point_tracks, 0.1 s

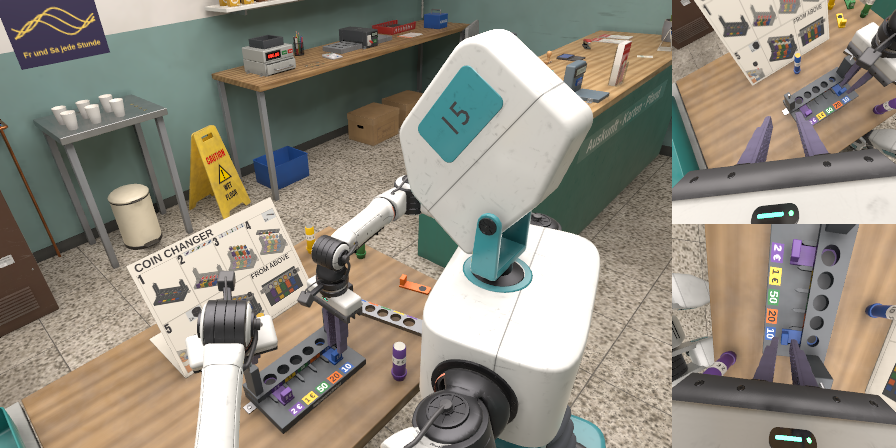R 3 277 1077, 6 85 53, -68 -36 64, 22. L -175 246 832, -13 45 89, 94 -22 25, 44. Base. Camera 878, -6 -85 -53
0: (333.3, 303.2, 1.013)
1: (342.5, 347.1, 1.063)
2: (330.3, 337.6, 1.090)
10: (232.9, 345.8, 0.726)
11: (254.9, 354.8, 0.840)
12: (219.5, 365.3, 0.824)
base: (0.000, 0.000, 0.000)

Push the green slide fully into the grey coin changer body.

0: (339.2, 286.1, 0.999)
1: (347.5, 333.4, 1.043)
2: (335.1, 322.3, 1.076)
10: (233.0, 345.7, 0.726)
11: (255.0, 354.8, 0.840)
12: (219.6, 365.3, 0.824)
